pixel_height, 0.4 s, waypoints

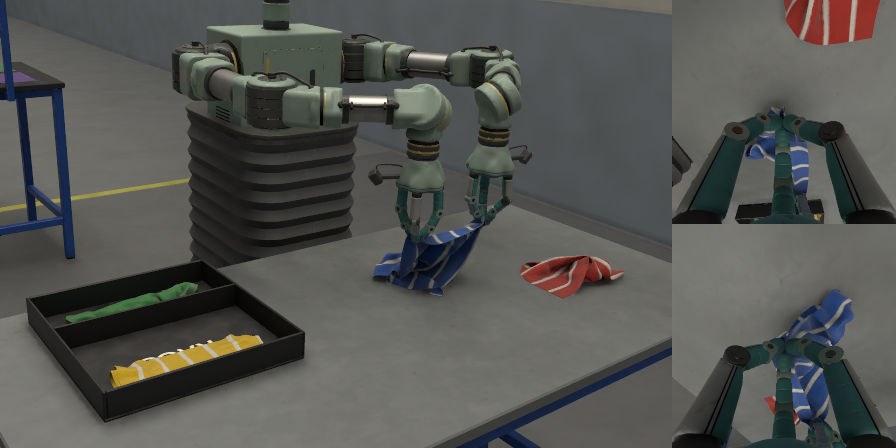R 173 521 1404, 0 100 0, 24 0 97, 2, tips 0 -8 147, 7 6 146, -8 5 147. L 322 517 1512, 0 100 0, 85 0 -53, 1, tips 0 7 146, 7 -6 146, -6 -5 147. Base. Camera 655, 1 34 94, 100 -4 0

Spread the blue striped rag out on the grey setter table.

R415231136500501500528t500526482i472482475m531481473 L483214138500501500529t500475484i472519474m530519473 B500500500
